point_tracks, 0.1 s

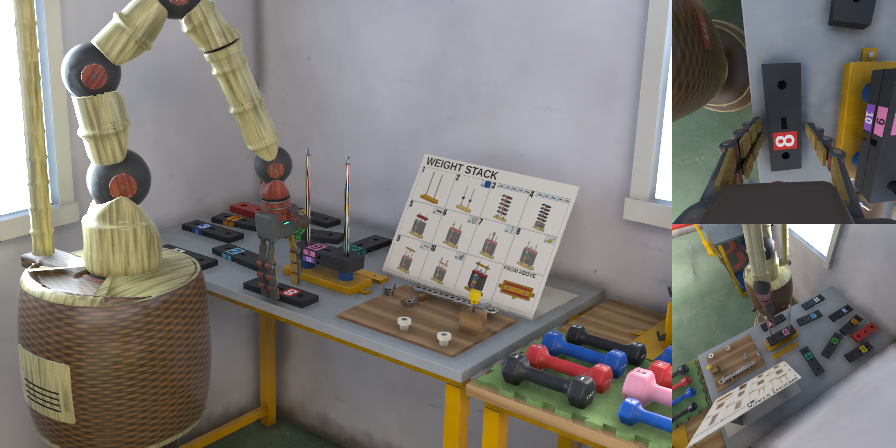R -119 132 2247, 5 93 37, 65 -31 70, 70. Base. Camera 1562, 1 -95 -30
0: (277.7, 232.3, 2.203)
1: (267.7, 289.3, 2.216)
2: (295.2, 275.1, 2.278)
base: (0.000, 0.000, 0.000)

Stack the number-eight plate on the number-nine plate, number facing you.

0: (277.5, 235.7, 2.205)
1: (267.7, 292.8, 2.218)
2: (295.3, 278.3, 2.281)
